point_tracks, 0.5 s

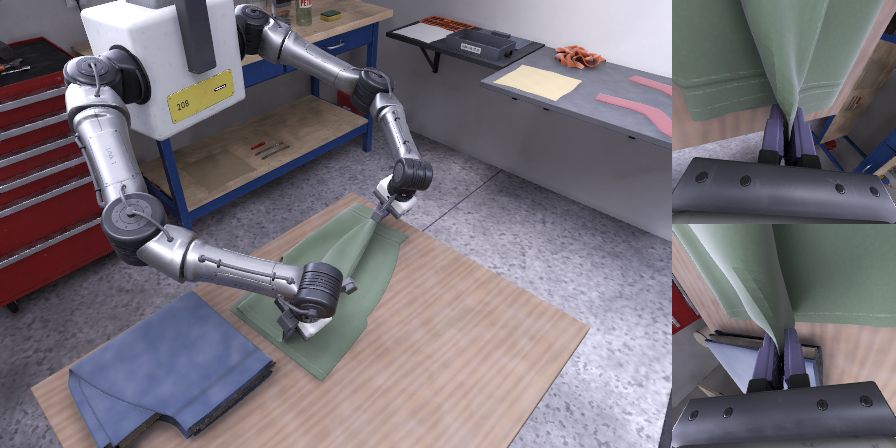R -85 194 911, -32 48 81, 63 75 -19, 6. L 125 -33 1224, -32 48 82, -64 -75 20, 6. Base. Camera 822, 0 -77 -64
0: (308.9, 300.4, 0.813)
1: (287.9, 316.2, 0.913)
2: (296.1, 326.7, 0.908)
10: (401.7, 185.9, 1.126)
11: (378.8, 207.0, 1.227)
12: (385.4, 214.4, 1.222)
base: (0.000, 0.000, 0.000)

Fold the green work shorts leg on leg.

0: (318.3, 317.6, 0.825)
1: (295.7, 330.3, 0.925)
2: (304.2, 341.3, 0.920)
10: (404.6, 192.8, 1.132)
11: (381.0, 213.0, 1.232)
12: (387.1, 220.0, 1.227)
